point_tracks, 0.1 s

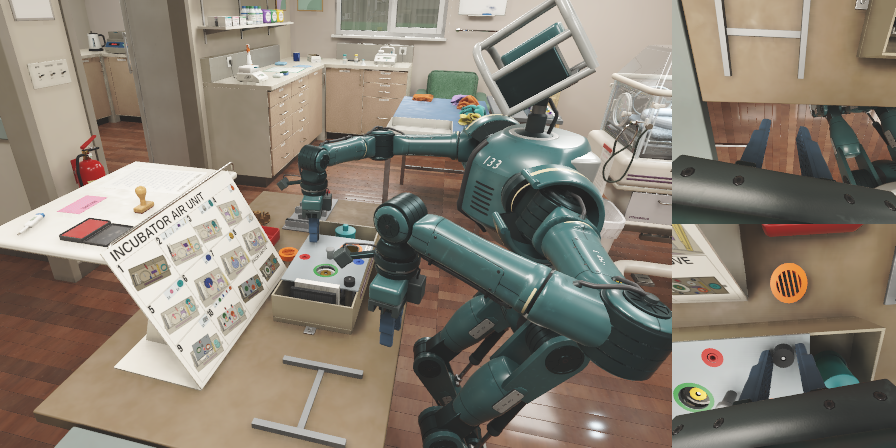R -58 27 1138, -2 89 45, 8 -45 89, 30. L 91 176 711, -1 89 46, 42 -41 81, 33. Base. Camera 630, 2 -89 -45
0: (313.0, 191.3, 1.084)
1: (312.2, 237.6, 1.116)
2: (314.5, 228.8, 1.160)
10: (395.1, 268.5, 0.656)
11: (394.8, 319.7, 0.732)
12: (384.6, 339.4, 0.689)
base: (0.000, 0.000, 0.000)

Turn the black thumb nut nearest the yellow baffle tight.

0: (313.0, 191.3, 1.084)
1: (316.9, 237.2, 1.118)
2: (309.9, 229.1, 1.158)
10: (395.2, 268.8, 0.656)
11: (394.9, 319.9, 0.732)
12: (384.7, 339.7, 0.689)
